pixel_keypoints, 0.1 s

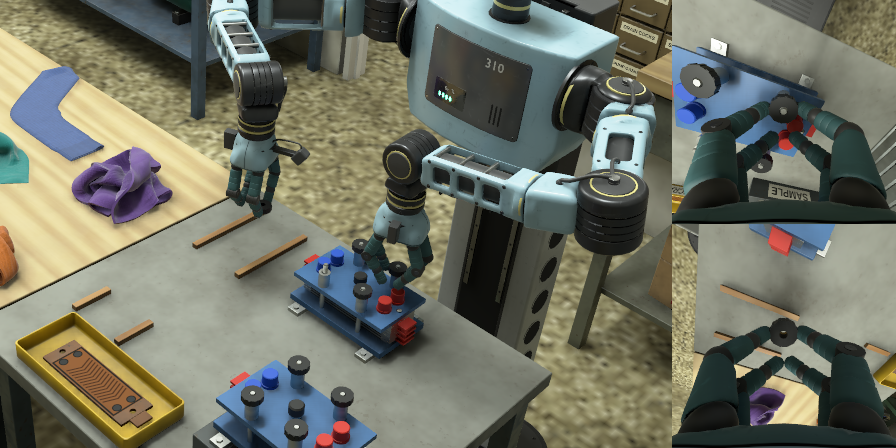R -138 -39 1720, -9 80 59, -35 53 -77, 23, tips 18 -20 131, 19 19 131, -19 8 128, -19 -8 128. L 93 79 1656, -9 81 58, 92 29 -27, 24, tips 19 20 131, 19 -21 131, -19 -14 130, -19 13 130. Base. Camera 1125, 9 -81 -58

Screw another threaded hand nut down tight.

R419372500420457497413470503t500508498i503487496m500501500r500499500 L565480499570578498542563501t500502500i500498500m500501499r500499499 B500500500
